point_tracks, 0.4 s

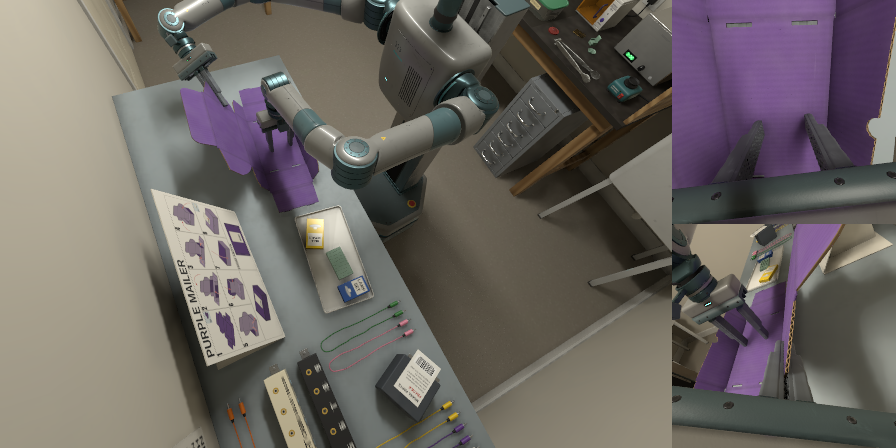R -372 -393 1037, 51 82 28, -85 42 31, 2. L -195 -281 1119, -11 38 92, 88 -38 27, 60. Base. Camera 960, 11 -38 -92
0: (198.3, 68.0, 1.003)
1: (223.8, 101.1, 1.033)
2: (218.8, 104.8, 1.040)
10: (278.0, 120.6, 1.009)
11: (290.1, 140.0, 1.130)
12: (269.1, 147.2, 1.108)
base: (0.000, 0.000, 0.000)

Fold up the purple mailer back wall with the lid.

0: (197.8, 67.8, 1.002)
1: (223.2, 101.0, 1.033)
2: (218.7, 104.3, 1.039)
10: (279.0, 123.7, 1.025)
11: (291.0, 142.7, 1.146)
12: (270.2, 149.4, 1.125)
